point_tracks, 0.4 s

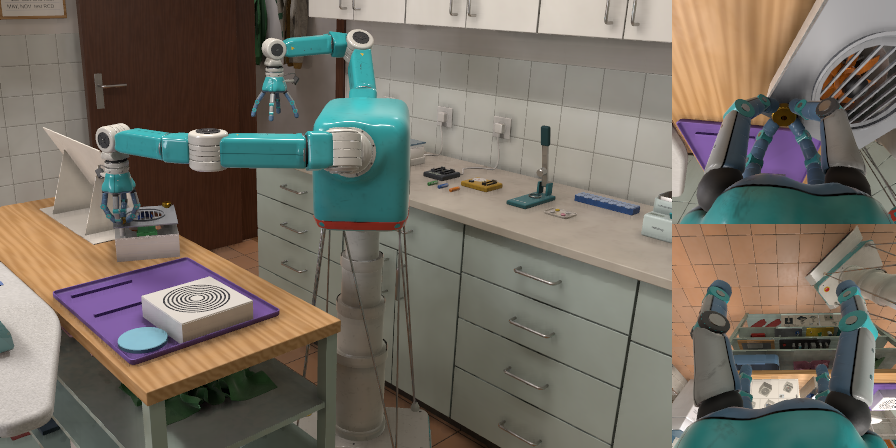R -205 -369 2403, -1 95 32, -9 32 -94, 126, tips 0 -73 123, 72 0 123, 0 72 123, -72 0 123. L -564 -15 1879, -1 95 31, -4 -31 95, 20, tips 0 17 123, 17 0 123, 0 -17 122, -17 0 122. Base. Camera 710, 1 -95 -32
0: (273.5, 77.0, 2.365)
1: (277.6, 109.5, 2.472)
2: (270.2, 117.0, 2.334)
3: (0.000, -0.073, 0.123)
4: (0.072, 0.000, 0.123)
5: (0.000, 0.072, 0.123)
6: (-0.072, 0.000, 0.123)
10: (116.6, 172.9, 1.841)
11: (122.2, 214.9, 1.898)
12: (118.6, 219.6, 1.860)
13: (0.000, 0.017, 0.123)
14: (0.017, 0.000, 0.123)
15: (0.000, -0.017, 0.122)
16: (-0.017, 0.000, 0.122)
base: (0.000, 0.000, 0.000)

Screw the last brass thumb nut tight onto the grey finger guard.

10: (116.5, 172.9, 1.841)
11: (125.0, 216.3, 1.887)
12: (115.9, 218.2, 1.871)
13: (0.000, 0.006, 0.117)
14: (-0.001, -0.001, 0.113)
15: (0.000, -0.001, 0.114)
16: (0.000, -0.001, 0.114)
base: (0.000, 0.000, 0.001)
